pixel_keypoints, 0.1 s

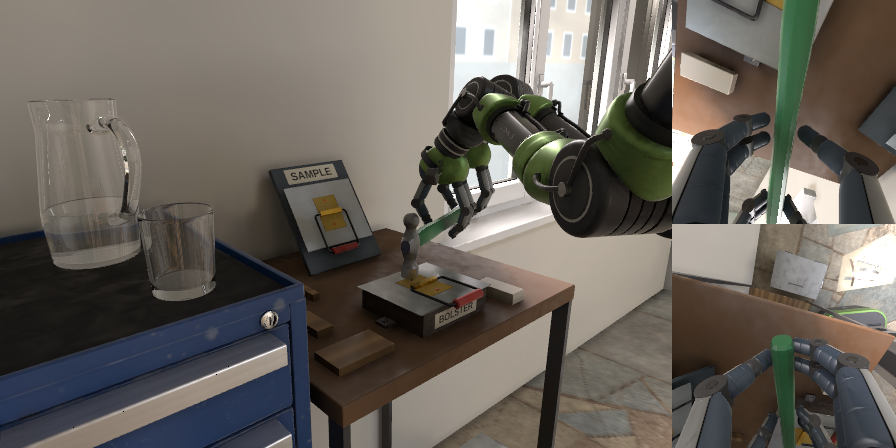R 268 -32 1003, 1 97 25, 85 12 -51, 16, tips 0 -18 144, 12 16 145, -12 15 145. L 202 4 912, 6 94 33, -84 -13 53, 29, tips 0 24 145, 12 -23 147, -12 -22 147. Base. Camera 360, -2 -96 -28

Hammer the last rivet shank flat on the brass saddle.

R630390500622475496631476504t500526487i500476488m500478489 L609398498596490493618494496t500496500i500504500m500503500 B500500500
